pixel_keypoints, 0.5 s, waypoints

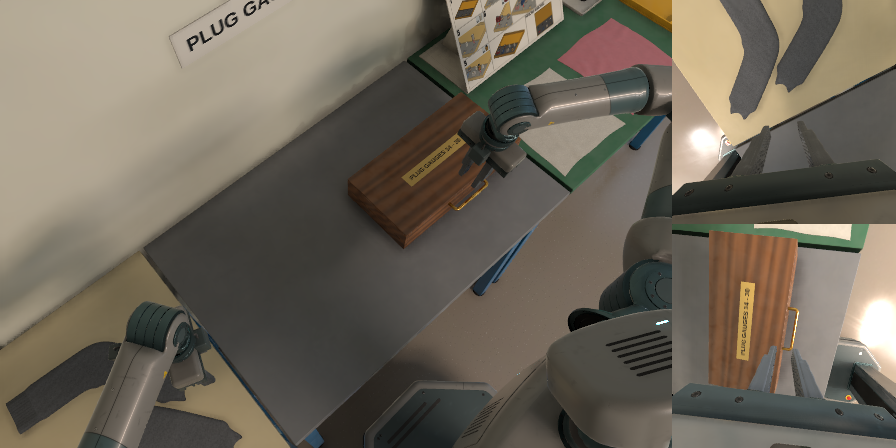R 298 -106 1160, -4 36 93, 66 71 -24, 28. L -255 271 1010, 4 45 89, -36 -83 43, 50. Base. Camera 1176, -3 -44 -90

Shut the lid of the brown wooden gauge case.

R650386498624414499642439497 L349687500363683500372734500 B500500500
